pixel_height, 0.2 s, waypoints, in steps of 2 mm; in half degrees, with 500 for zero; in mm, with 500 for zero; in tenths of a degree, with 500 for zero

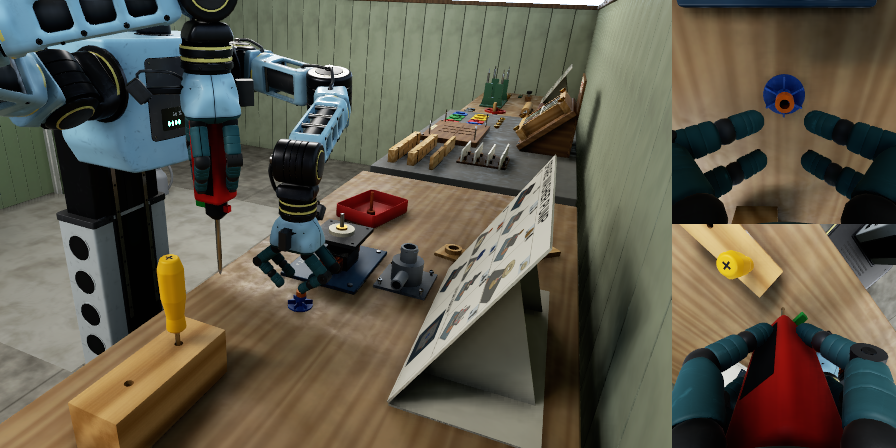R -147 204 613, 1 100 3, -36 -3 93, 17, tips 19 -16 129, 19 17 130, -19 18 130, -19 -17 130. L -48 433 733, 0 100 1, 91 1 -41, 27, tips 19 22 109, 19 -22 109, -19 -21 109, -19 22 109. Base. Camera 1326, 2 39 92, 100 -5 0

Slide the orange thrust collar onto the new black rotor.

R214176561500500500485t499528483i502458469m500457469r500543468 L295289445499500500500t500500500i500501499m500500500r500500500 B500500500
